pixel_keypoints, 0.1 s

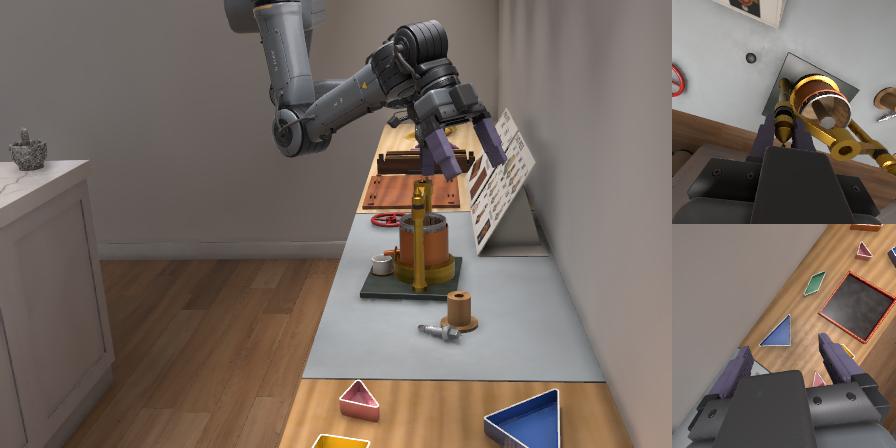R 213 -93 1180, 38 91 -15, -78 23 -58, 94. L 237 -143 2002, 5 95 30, 4 30 -95, 27. Base. Camera 758, -5 -95 -30

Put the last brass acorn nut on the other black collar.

R605306500 L589351501590420507589418494
